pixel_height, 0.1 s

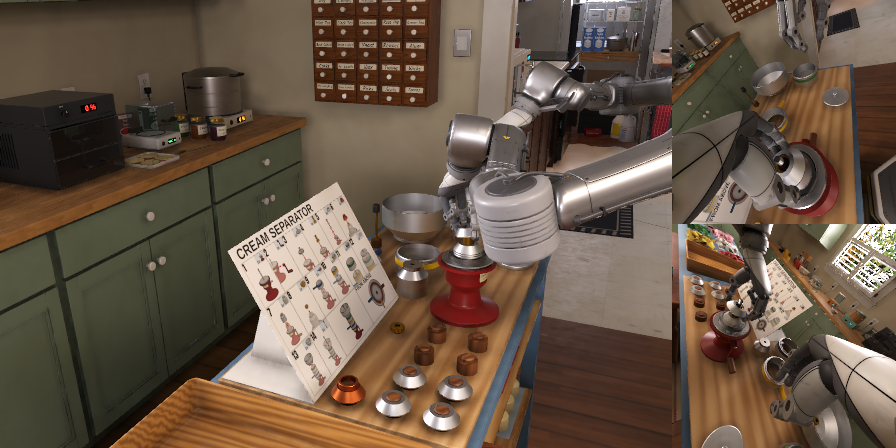R 386 412 1413, 0 100 0, -97 0 -26, 30, tips 15 28 134, 26 74 135, 7 74 136, -11 43 71. L 266 473 1190, 18 97 -16, 23 -20 -95, 52, tips 13 -16 134, 26 -85 135, 7 -84 136, -11 -46 60. Base. Camera 679, -1 35 93, 100 2 0

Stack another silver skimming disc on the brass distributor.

R500171267500500500501t500500500i500500500m500501499r500500499 L469230205500500500485t500477496i499511499m500511498r500500500 B500500500
